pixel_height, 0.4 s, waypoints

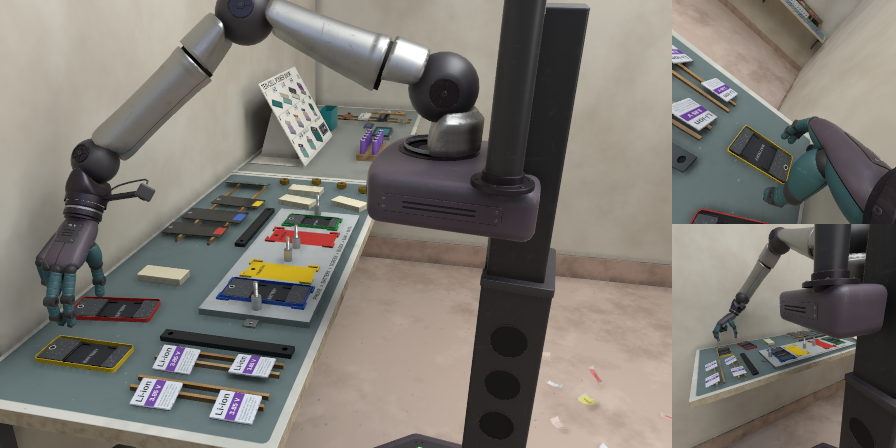R -406 491 824, 0 100 -1, -20 0 -98, 77, tips 15 1 124, 23 93 125, 7 93 125, -10 40 66, -22 39 59. Base. Camera 573, 0 39 92, 100 -1 0

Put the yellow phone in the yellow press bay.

R069331045500500501501t500500500i500500500m500500500r500500499l500500500 B500500500
